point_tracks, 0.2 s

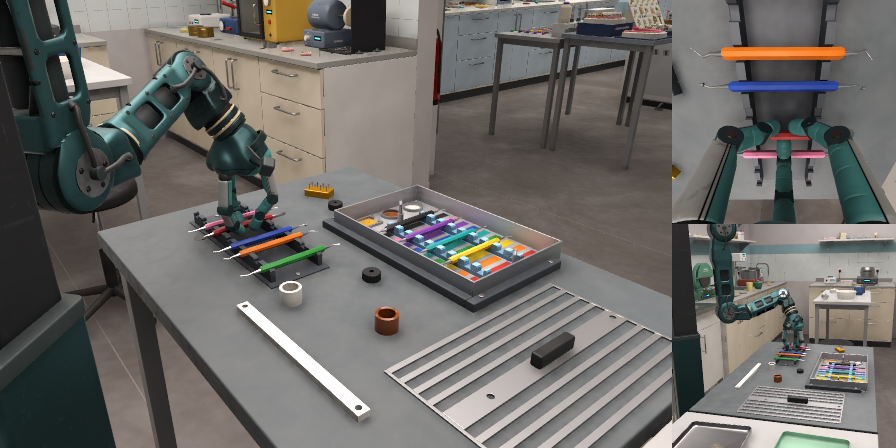R -149 -2 909, 1 91 42, -99 6 -9, 14, tips 0 -14 153, 13 8 152, -14 8 153. Base. Camera 402, -2 -91 -42
0: (237.1, 150.6, 0.860)
1: (253.9, 220.9, 0.911)
2: (233.0, 222.1, 0.908)
3: (0.000, -0.014, 0.153)
4: (0.013, 0.008, 0.152)
5: (-0.014, 0.008, 0.153)
base: (0.000, 0.000, 0.000)

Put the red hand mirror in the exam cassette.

0: (237.0, 150.8, 0.860)
1: (249.6, 221.3, 0.911)
2: (237.2, 222.1, 0.909)
3: (0.000, -0.012, 0.152)
4: (0.011, 0.006, 0.151)
5: (-0.010, 0.006, 0.151)
